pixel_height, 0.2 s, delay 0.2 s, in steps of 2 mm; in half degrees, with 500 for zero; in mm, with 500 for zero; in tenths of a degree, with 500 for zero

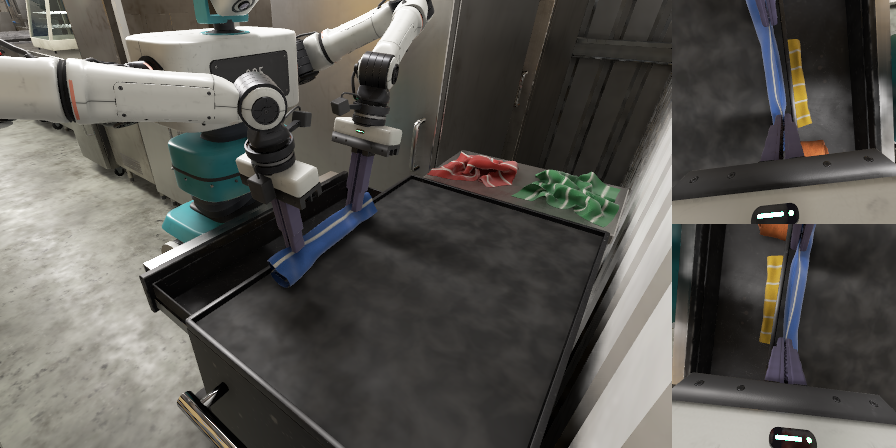R -72 372 536, 11 98 18, 79 3 -61, 2. L 38 372 677, -14 98 -15, -79 -2 61, 4. Base. Camera 1382, 0 53 85, 100 0 0

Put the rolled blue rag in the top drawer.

R277232507501500502498 L337197507501500502496 B500500500
